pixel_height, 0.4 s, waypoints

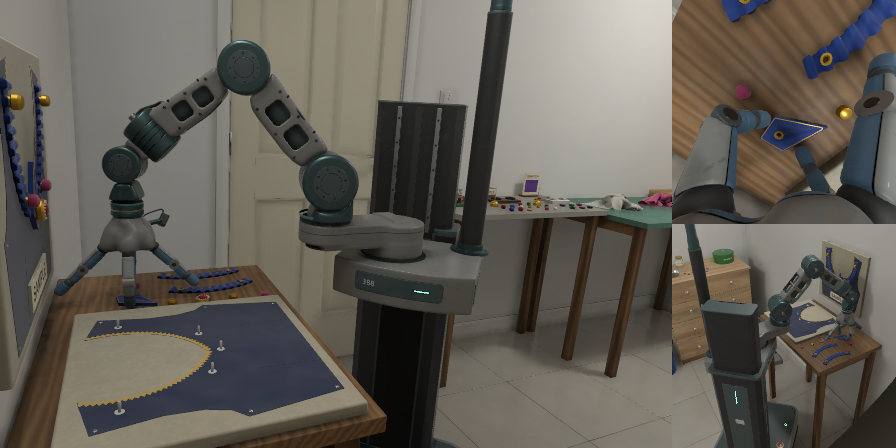R -393 380 922, 0 100 0, 36 0 -93, 54, tips 0 -37 158, 124 0 138, 0 36 158, -124 0 138. Base. Camera 400, 1 22 97, 100 -6 0

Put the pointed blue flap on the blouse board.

R129293017500500500486t500506500i499500500m500494500r500500499
